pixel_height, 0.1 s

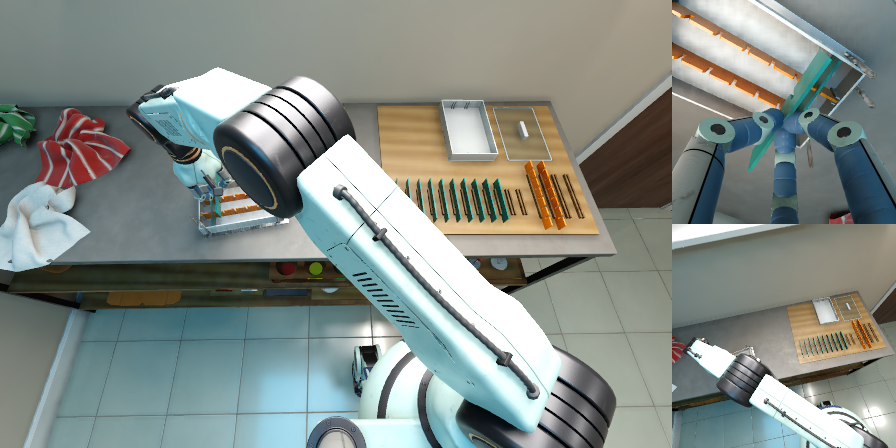R -294 631 392, -1 100 4, -98 0 -18, 0, tips 0 -8 146, 5 4 146, -5 4 145. Base. Camera 739, 0 90 43, 100 0 0

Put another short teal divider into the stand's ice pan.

R215194084500500501536t500527481i470481470m530481470 B500500500
